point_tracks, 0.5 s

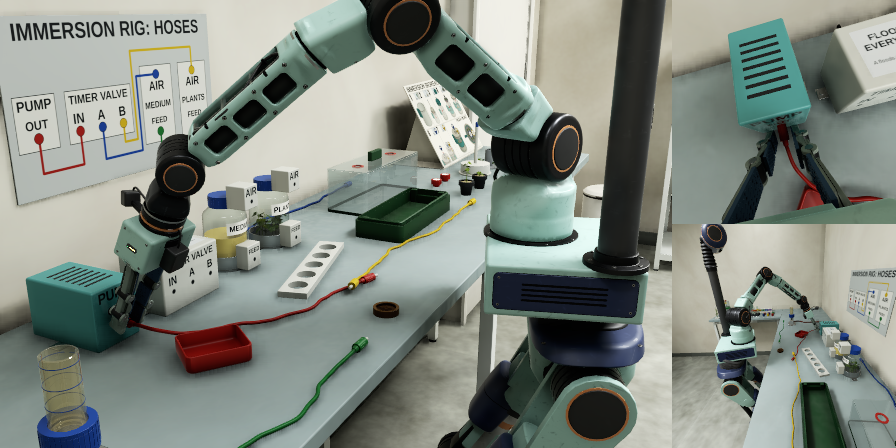R -320 140 1074, -39 79 48, 48 -27 84, 26. Base. Camera 495, -1 -96 -29
0: (148.7, 254.5, 1.016)
1: (117.2, 319.4, 1.054)
2: (138.9, 308.1, 1.093)
base: (0.000, 0.000, 0.000)

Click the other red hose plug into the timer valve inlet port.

0: (173.7, 219.9, 1.000)
1: (142.7, 286.2, 1.042)
2: (165.9, 276.6, 1.079)
